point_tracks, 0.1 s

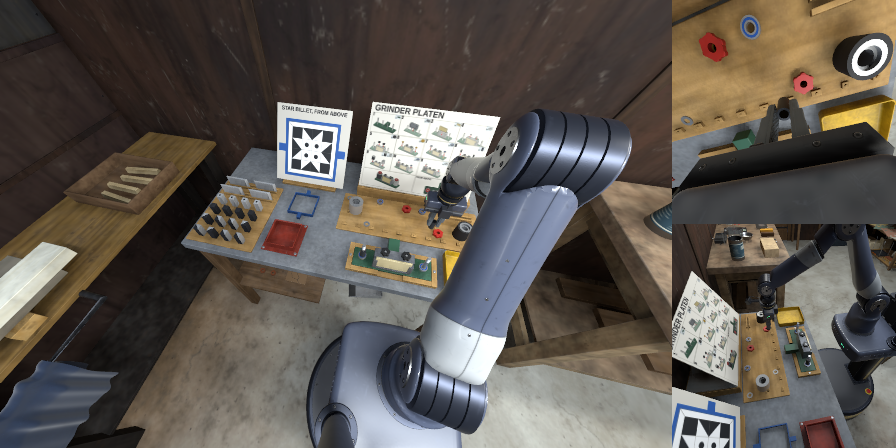R 334 -6 765, 1 58 81, 97 18 -14, 18. Base. Camera 703, 0 -59 -81
0: (446.8, 197.6, 0.668)
1: (427.0, 220.3, 0.768)
2: (438.5, 222.3, 0.763)
base: (0.000, 0.000, 0.000)

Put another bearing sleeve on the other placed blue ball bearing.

0: (448.8, 203.7, 0.627)
1: (428.5, 227.2, 0.726)
2: (438.8, 229.0, 0.722)
